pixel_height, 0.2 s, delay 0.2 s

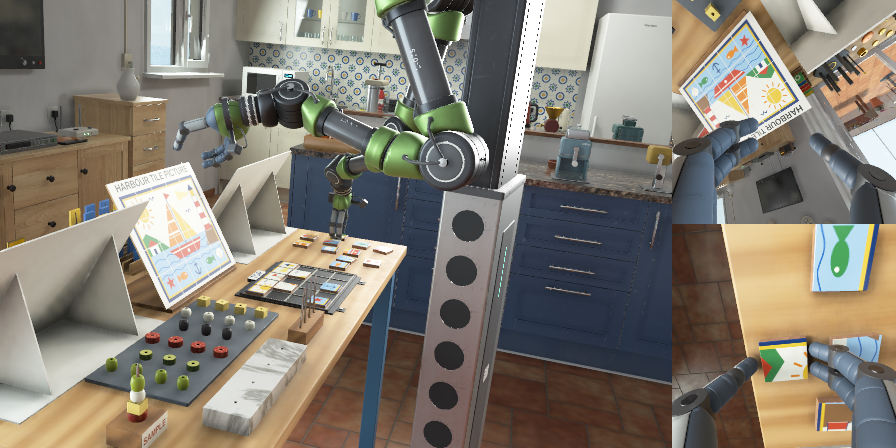R 60 572 2006, 0 100 -1, -26 -1 -96, 53, tips 0 -36 145, 12 34 146, -12 35 146. L -275 222 1303, -67 66 35, -71 -42 -57, 53, tips 0 36 145, 12 -35 147, -12 -34 146. Base. Camera 588, 2 26 97, 100 -9 0

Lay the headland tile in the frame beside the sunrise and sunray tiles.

R338233015500500500492t500504501i500496501m500496501 L193151366500500500501t500500500i500499499m500500500 B500500500
